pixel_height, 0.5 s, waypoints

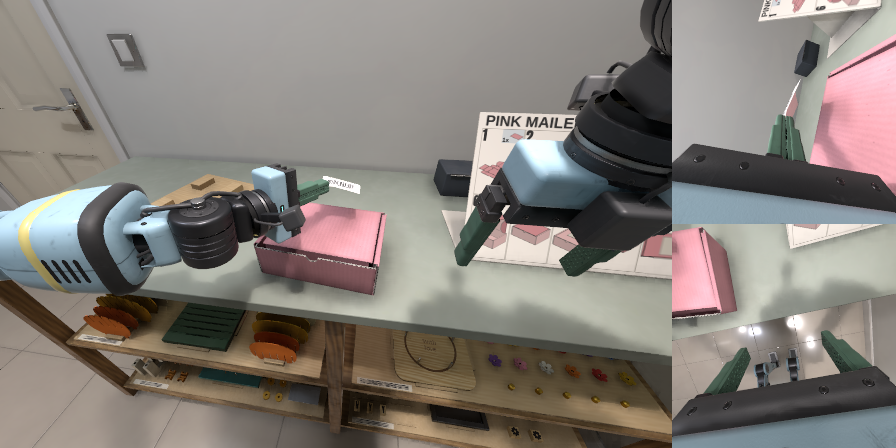R 192 181 183, 2 98 21, 99 1 -12, 100. L -27 212 395, 66 9 75, 0 99 -11, 0. Base. Camera 377, 0 60 80, 100 0 0

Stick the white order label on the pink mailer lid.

R518257195 L312214140510514499501 B500500500
